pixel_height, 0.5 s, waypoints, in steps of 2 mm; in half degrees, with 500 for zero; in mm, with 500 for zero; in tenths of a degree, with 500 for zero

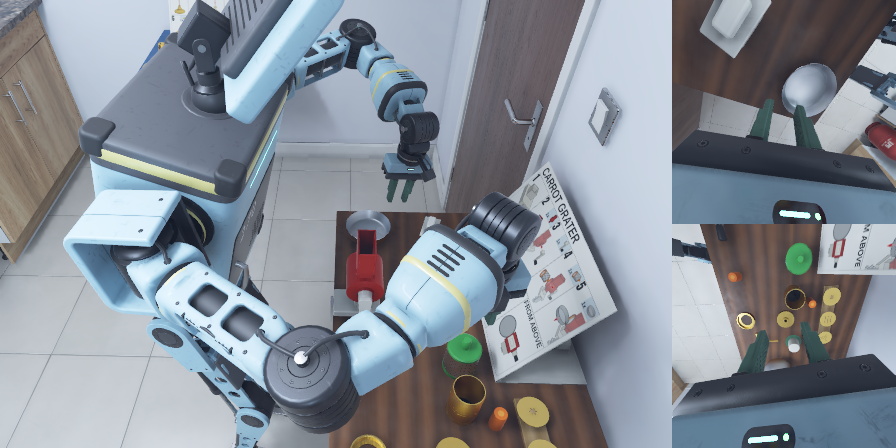R 220 665 458, 1 100 0, 99 -1 17, 45. L 160 856 965, -16 99 -4, -97 -16 -18, 29. Base. Camera 1798, 0 70 71, 100 0 0

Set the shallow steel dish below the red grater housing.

R472318566 L388223422500499501500 B500500500
